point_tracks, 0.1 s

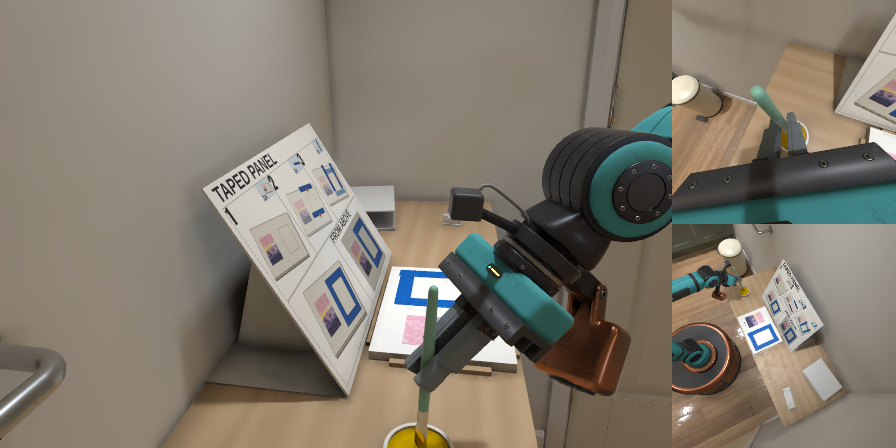R 81 131 438, -65 74 17, -29 -45 84, 10. Camera 409, -6 -93 -36
0: (519.5, 271.5, 0.417)
1: (432.3, 379.8, 0.425)
2: (417.4, 356.2, 0.451)

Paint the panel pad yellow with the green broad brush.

0: (519.5, 270.2, 0.418)
1: (429.7, 374.3, 0.430)
2: (419.8, 358.7, 0.447)
